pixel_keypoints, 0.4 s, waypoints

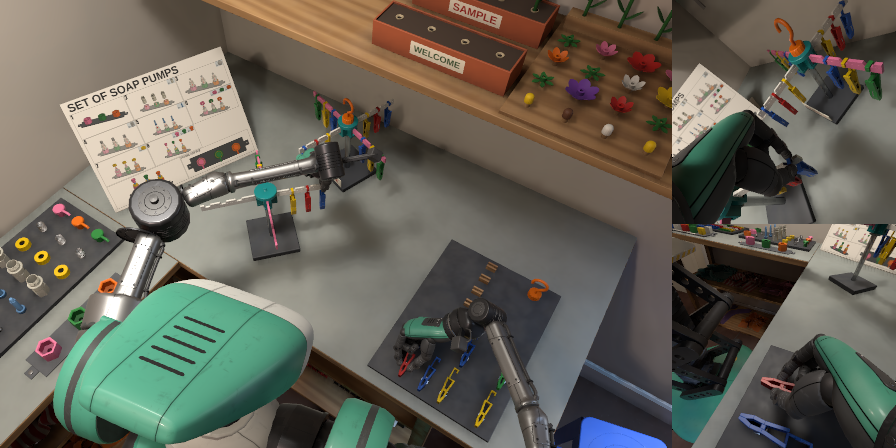R 152 302 1206, -26 84 47, -84 -44 31, 2, tips 16 35 124, 16 59 125, 6 44 71, -10 40 63, -21 39 57. L -32 -95 1298, -4 58 82, 25 80 -55, 1, tips 16 -34 124, 17 -56 125, 7 -45 63, -10 -43 55, -22 -42 50. Base. Camera 1181, 0 -58 -82

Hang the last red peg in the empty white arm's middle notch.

R587643500572708501565703499t499504499i500496499m500500495r500501497l500501497 L486385500486445499484431501t500501500i500499500m500500500r500500500l501500500 B500500500
